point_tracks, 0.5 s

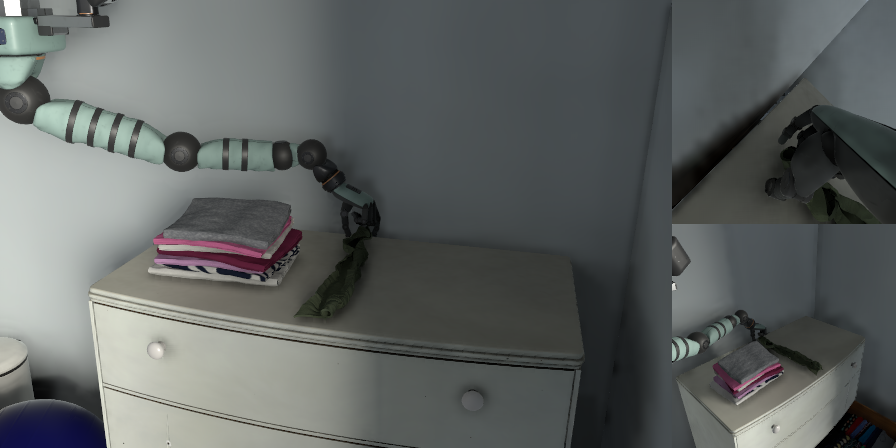R 65 21 1707, 6 96 26, 99 -1 -16, 33, tips 15 13 125, 23 79 126, 5 44 74, -11 40 66, -27 37 59. Base. Camera 1447, 1 -95 -32
0: (358.2, 185.3, 1.675)
1: (350.2, 231.1, 1.711)
2: (370.7, 230.9, 1.703)
3: (0.015, 0.013, 0.125)
4: (0.023, 0.079, 0.126)
5: (0.005, 0.044, 0.074)
6: (-0.011, 0.040, 0.066)
7: (-0.027, 0.037, 0.059)
base: (0.000, 0.000, 0.000)

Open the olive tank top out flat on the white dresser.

0: (356.5, 165.5, 1.655)
1: (349.1, 212.2, 1.693)
2: (371.1, 211.3, 1.684)
3: (0.015, 0.012, 0.125)
4: (0.023, 0.081, 0.126)
7: (-0.027, 0.038, 0.059)
